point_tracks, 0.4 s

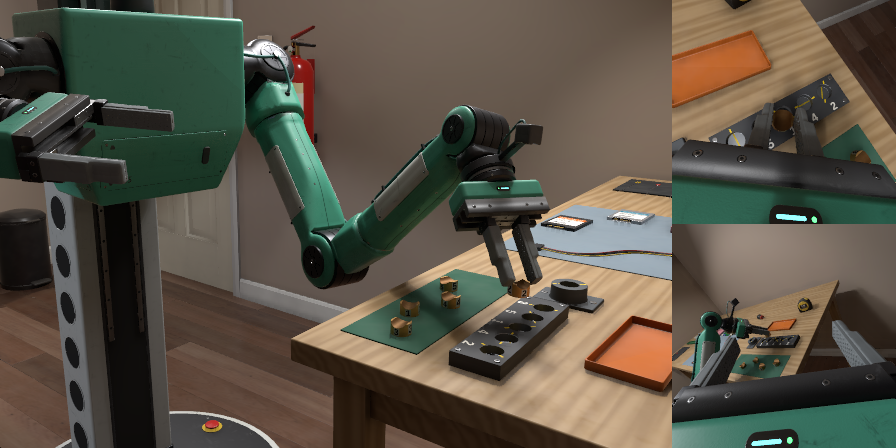R -190 -78 615, 99 10 -9, -13 51 -85, 110. L 221 60 767, 16 87 -47, -97 4 -24, 25. Camera 323, 1 -97 -24
0: (20.7, 131.5, 0.627)
1: (162.4, 117.8, 0.671)
2: (108.7, 172.6, 0.560)
10: (491.7, 188.8, 0.824)
11: (501.9, 273.9, 0.762)
12: (535.5, 271.6, 0.773)

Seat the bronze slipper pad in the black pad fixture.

0: (20.3, 131.7, 0.627)
1: (162.1, 118.0, 0.671)
2: (108.4, 172.6, 0.560)
10: (464.5, 211.9, 0.759)
11: (490.1, 306.0, 0.701)
12: (505.7, 304.0, 0.708)
